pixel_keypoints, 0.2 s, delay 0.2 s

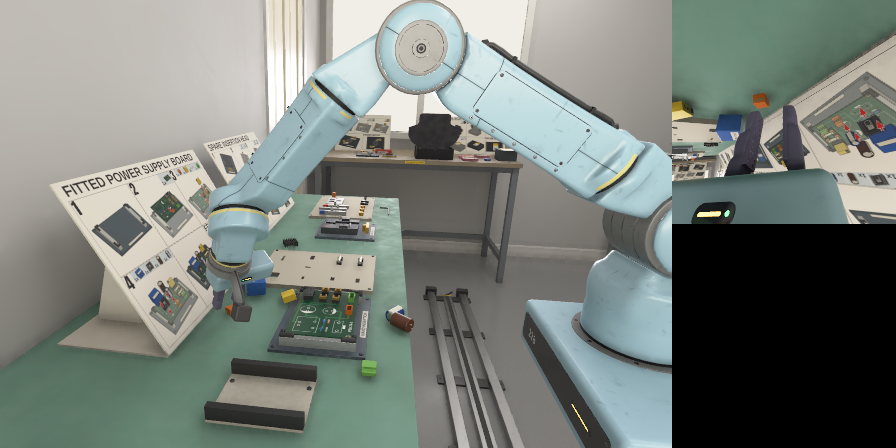R -199 133 711, -30 75 58, -77 17 -62, 24. Camera 383, 2 -96 -29

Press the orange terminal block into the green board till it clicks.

R401548544402613539379624541
